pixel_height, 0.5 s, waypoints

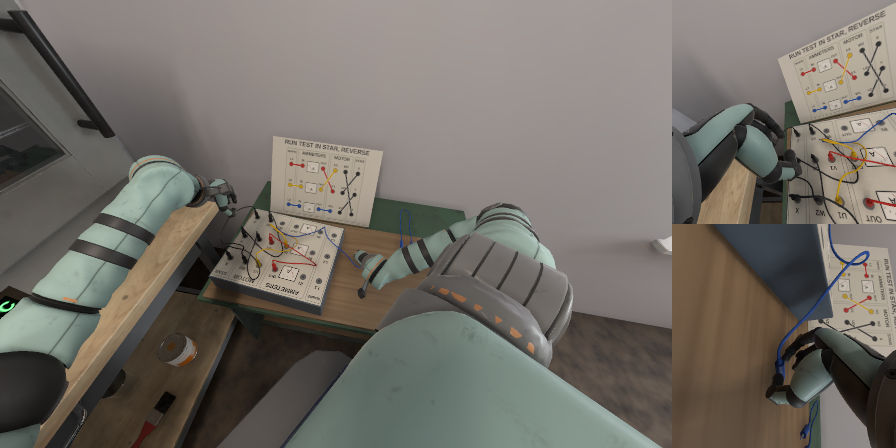R 142 680 410, 38 89 26, -56 0 83, 11, tips 14 22 90, 16 55 91, 6 37 58. L -231 411 401, 30 95 7, 24 0 -97, 11, tips 14 -22 90, 14 -57 92, 6 -36 62. Base. Head -46 46. Camera 699, 4 75 66, 100 -5 0

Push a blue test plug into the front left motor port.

R365264016500500500493t500505500i498496500m500500504 L235207289501500499501t500500500i500500500m500500500 B500500500 E500500
